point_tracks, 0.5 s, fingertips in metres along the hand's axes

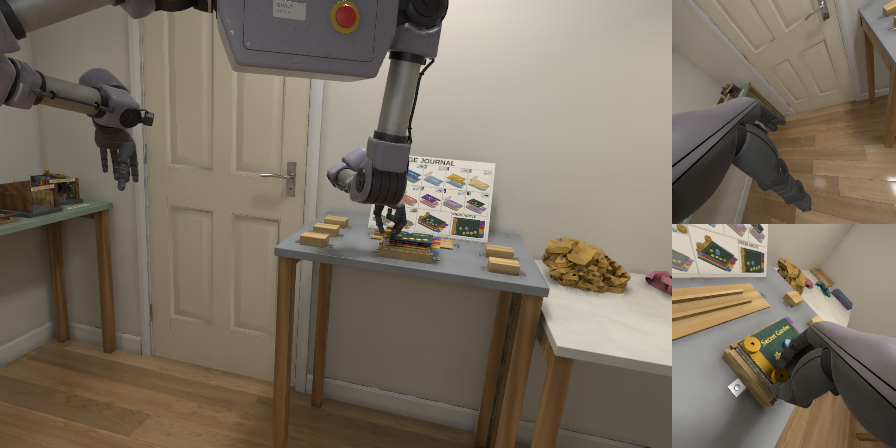R 153 16 1309, -7 97 25, 100 6 6, 18, tips 14 30 124, 22 64 125, 5 62 125, -12 43 56, -28 40 51. L -486 -100 1025, -7 97 24, 26 25 -93, 96, tips 15 12 123, 26 -105 124, 5 -106 125, -16 -106 122, -40 -102 103. Base. Camera 400, 7 -97 -24
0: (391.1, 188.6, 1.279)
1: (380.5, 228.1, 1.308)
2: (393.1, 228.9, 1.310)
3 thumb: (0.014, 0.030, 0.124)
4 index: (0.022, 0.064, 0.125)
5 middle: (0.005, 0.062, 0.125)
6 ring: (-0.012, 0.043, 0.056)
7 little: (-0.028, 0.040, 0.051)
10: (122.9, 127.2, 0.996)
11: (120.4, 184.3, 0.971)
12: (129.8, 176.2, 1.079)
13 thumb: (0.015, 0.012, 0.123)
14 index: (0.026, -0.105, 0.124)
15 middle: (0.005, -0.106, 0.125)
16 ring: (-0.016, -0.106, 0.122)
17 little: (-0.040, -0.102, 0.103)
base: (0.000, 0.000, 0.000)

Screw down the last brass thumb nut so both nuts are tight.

0: (391.2, 188.5, 1.280)
1: (380.4, 228.5, 1.304)
2: (393.9, 228.5, 1.315)
3 thumb: (0.015, 0.027, 0.124)
4 index: (0.022, 0.067, 0.125)
5 middle: (0.005, 0.065, 0.124)
7 little: (-0.027, 0.040, 0.051)
10: (123.2, 127.3, 0.996)
11: (120.7, 184.3, 0.971)
12: (130.0, 176.3, 1.079)
